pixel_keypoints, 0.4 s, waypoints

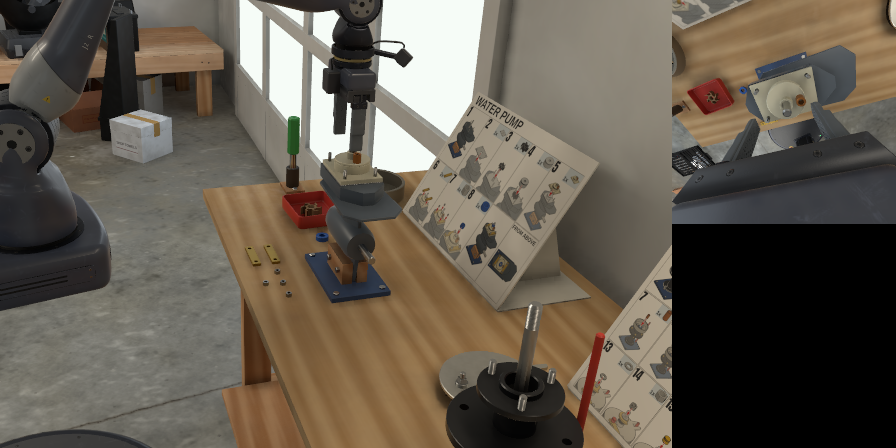R 20 -151 1302, -5 90 43, 31 42 -85, 76. Base. Camera 700, 4 -90 -43

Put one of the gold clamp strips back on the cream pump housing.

R467294534457379533473409531 B500500500
